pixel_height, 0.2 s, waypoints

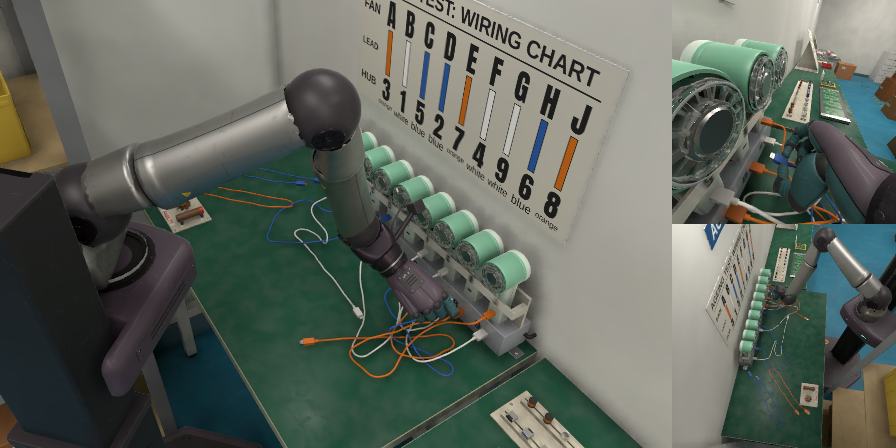R 215 836 718, 48 86 17, 50 -11 -86, 2, tips 18 35 106, 20 57 108, 7 45 63, -11 43 55, -22 42 51. Base. Camera 901, 1 66 75, 100 -1 0

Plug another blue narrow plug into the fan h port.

R452303065498504498498t501508496i501492496m500500500r500500500l500500500 B500500500
